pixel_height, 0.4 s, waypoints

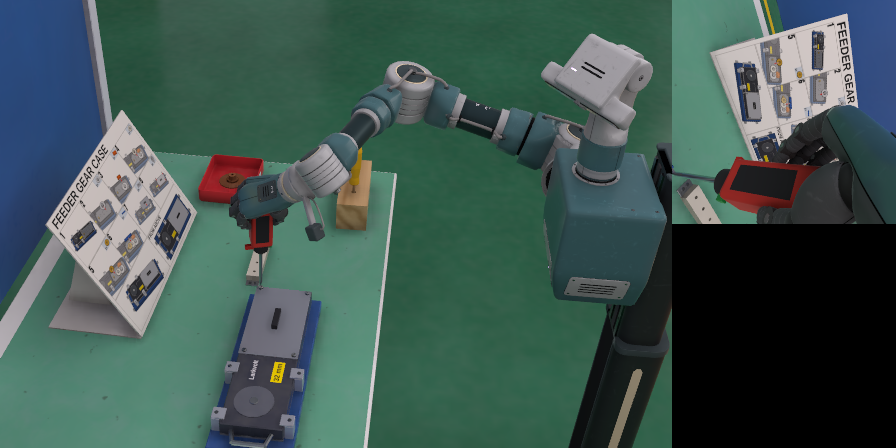R -116 1001 1320, -8 84 54, -99 0 -14, 36, tips 15 17 125, 21 67 126, 4 69 125, -12 70 121, -27 70 109. Base. Camera 1236, 2 60 80, 100 -3 0

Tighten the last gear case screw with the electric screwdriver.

R258224228500500500485t500534490i499482494m500490497r500498500l501498500 B500500500
